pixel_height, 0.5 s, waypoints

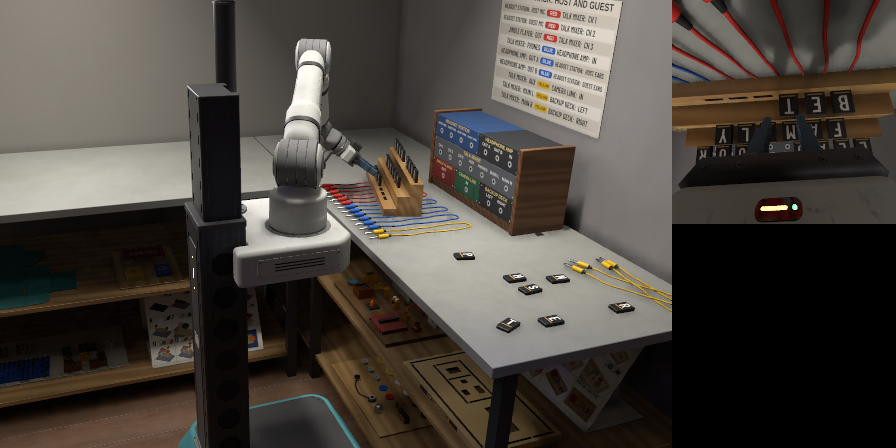R 142 712 2249, 80 59 6, -9 2 100, 35. Base. Camera 796, 1 38 93, 100 -3 0

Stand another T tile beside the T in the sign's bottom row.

R388177118455513539508
